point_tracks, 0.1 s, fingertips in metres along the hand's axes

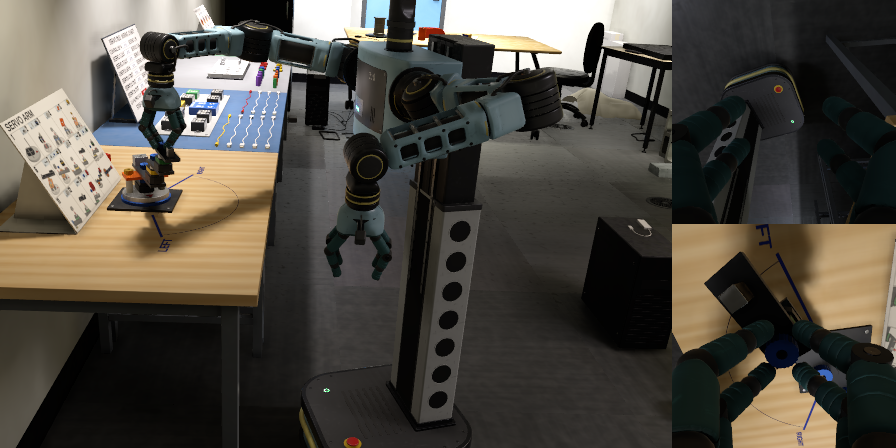R -414 -197 1652, -6 93 37, -99 -9 7, 12, tips 19 -15 131, 19 14 131, -19 14 131, -19 -15 131. L 39 77 1266, -5 85 53, -100 -7 3, 54, tips 19 35 131, 19 -35 131, -19 -35 131, -19 35 131. Base. Camera 674, 6 -93 -37
0: (160.4, 90.6, 1.608)
1: (168.7, 141.2, 1.651)
2: (155.6, 140.1, 1.653)
3 thumb: (0.019, -0.015, 0.131)
4 index: (0.019, 0.014, 0.131)
5 middle: (-0.019, 0.014, 0.131)
6 ring: (-0.019, -0.015, 0.131)
10: (360.4, 208.6, 1.203)
11: (335.9, 263.2, 1.267)
12: (376.3, 266.2, 1.265)
13 thumb: (0.019, 0.035, 0.131)
14 index: (0.019, -0.035, 0.131)
15 middle: (-0.019, -0.035, 0.131)
16 ring: (-0.019, 0.035, 0.131)
base: (0.000, 0.000, 0.000)

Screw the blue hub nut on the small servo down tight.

0: (160.6, 90.5, 1.608)
1: (169.1, 141.0, 1.652)
2: (155.7, 140.1, 1.652)
10: (360.4, 208.6, 1.203)
11: (335.8, 263.3, 1.267)
12: (376.2, 266.2, 1.265)
14 index: (0.019, -0.035, 0.132)
15 middle: (-0.019, -0.035, 0.132)
